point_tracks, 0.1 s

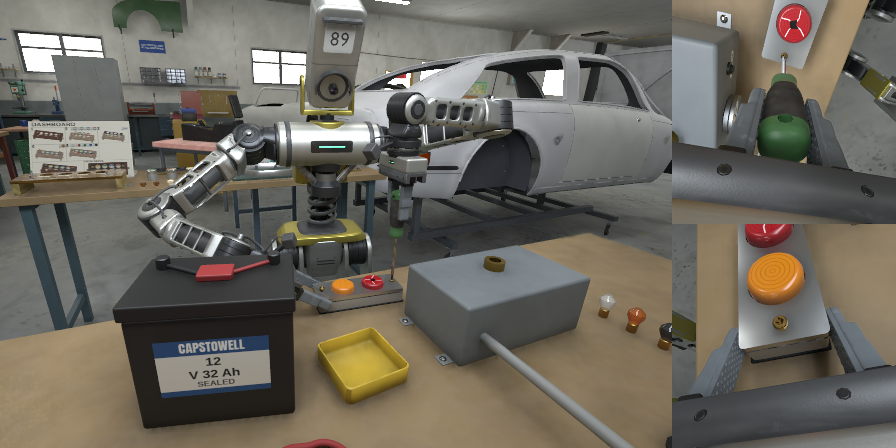R -35 152 756, 79 44 42, 30 33 -90, 71. L 133 -27 746, -2 94 33, -36 -32 88, 34. Base. Camera 426, 2 -94 -34
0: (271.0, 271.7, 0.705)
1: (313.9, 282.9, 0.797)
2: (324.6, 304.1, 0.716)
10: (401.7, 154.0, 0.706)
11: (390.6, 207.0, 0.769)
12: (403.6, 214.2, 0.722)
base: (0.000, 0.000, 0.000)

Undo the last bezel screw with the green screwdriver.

0: (270.9, 271.7, 0.705)
1: (314.4, 284.1, 0.792)
2: (323.9, 302.8, 0.720)
10: (401.1, 155.4, 0.707)
11: (392.1, 210.8, 0.754)
12: (400.8, 212.8, 0.741)
